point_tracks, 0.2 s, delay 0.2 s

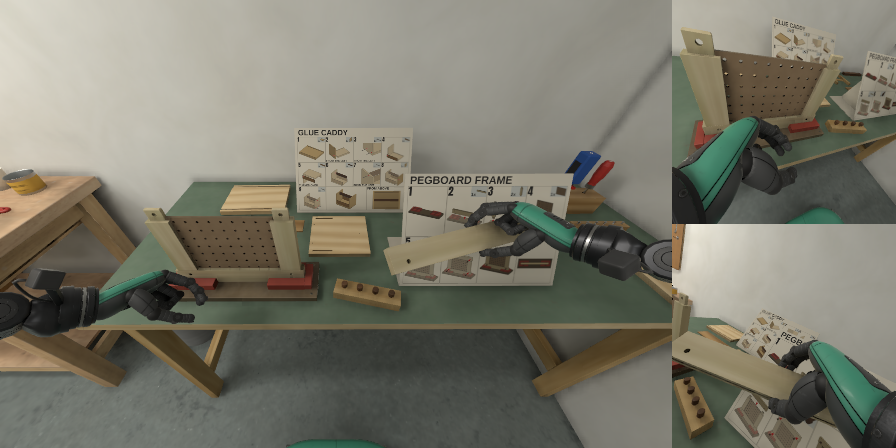R 288 27 470, -48 38 79, -25 -92 29, 43, tips 15 18 124, 24 76 125, 7 76 125, -10 42 56, -22 41 51. L -274 160 450, 74 57 36, -6 59 -81, 24, tips 15 -27 124, 24 -66 126, 7 -67 125, -10 -40 66, -22 -39 60. Base. Head 0 39. Camera 557, 0 -75 -66
0: (551.8, 211.1, 0.375)
1: (486.2, 251.7, 0.460)
2: (472.4, 221.9, 0.479)
3: (0.015, 0.018, 0.124)
4: (0.024, 0.076, 0.125)
5: (0.007, 0.076, 0.125)
6: (-0.010, 0.042, 0.056)
7: (-0.022, 0.041, 0.051)
10: (125.7, 276.2, 0.408)
11: (185.5, 317.2, 0.432)
12: (198.3, 296.9, 0.468)
13: (0.015, -0.027, 0.124)
14: (0.024, -0.066, 0.126)
15: (0.007, -0.067, 0.125)
16: (-0.010, -0.040, 0.066)
17: (-0.022, -0.039, 0.060)
base: (0.000, 0.000, 0.000)
head: (0.002, 0.680)

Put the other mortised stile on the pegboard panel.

0: (523.0, 193.4, 0.349)
1: (452.1, 225.3, 0.446)
2: (444.0, 200.9, 0.449)
3: (0.020, 0.060, 0.108)
4: (0.022, 0.054, 0.119)
5: (0.006, 0.055, 0.118)
6: (-0.011, 0.042, 0.056)
7: (-0.022, 0.042, 0.051)
10: (125.5, 276.3, 0.407)
11: (185.3, 317.3, 0.432)
12: (198.2, 296.9, 0.468)
17: (-0.021, -0.039, 0.060)
head: (0.003, 0.680)
